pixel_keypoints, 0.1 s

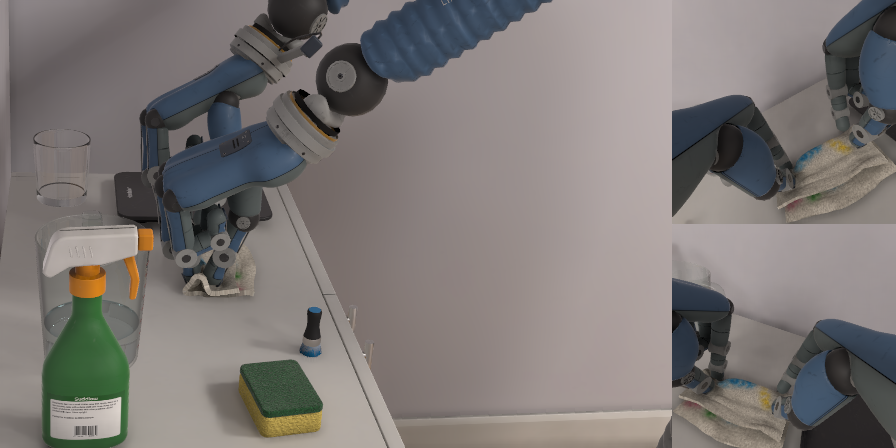R -200 -18 1510, -5 99 12, -98 -2 -21, 1, tips 27 54 198, 30 92 201, 11 70 114, -18 65 99. L -169 53 1393, -16 86 49, 97 5 23, 0, tips 26 -58 199, 31 -85 201, 11 -72 101, -19 -69 90. Camera 652, 10 -91 -40

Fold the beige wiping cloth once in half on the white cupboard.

R351341499366473500337474498t500488500i498516500m500500504r500499507 L374438501372564501356563501t503471490i505528490m500501500r500500500
